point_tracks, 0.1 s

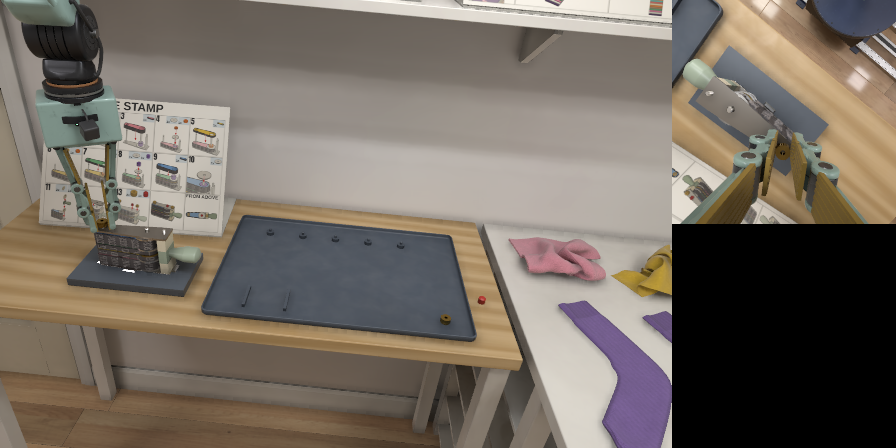R -452 -14 949, -7 85 52, -89 18 -41, 18. Base. Camera 644, 8 -85 -52
0: (88.0, 158.5, 0.886)
1: (110.8, 214.1, 0.957)
2: (89.0, 217.6, 0.941)
base: (0.000, 0.000, 0.000)

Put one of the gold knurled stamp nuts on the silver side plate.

0: (86.7, 159.1, 0.886)
1: (106.5, 216.4, 0.951)
2: (89.9, 216.4, 0.946)
